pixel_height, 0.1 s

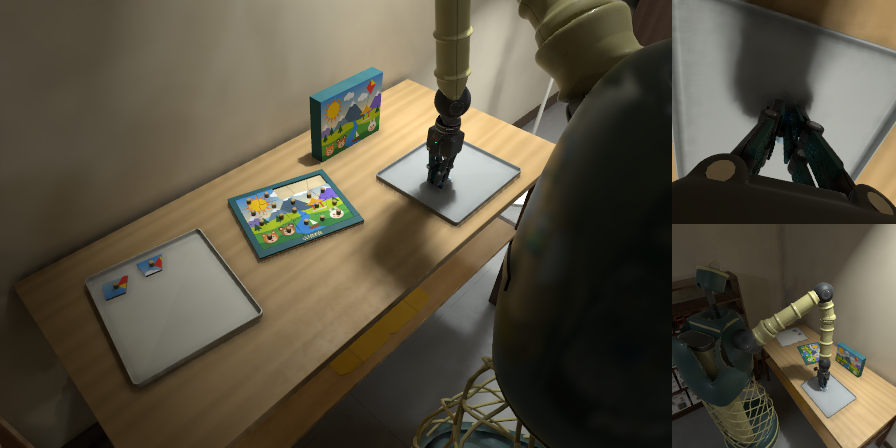R 283 826 1047, 0 100 0, -67 0 74, 11. Base. Camera 859, 0 69 72, 100 0 0

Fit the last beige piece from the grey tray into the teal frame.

R437175033500500500489 B500500500
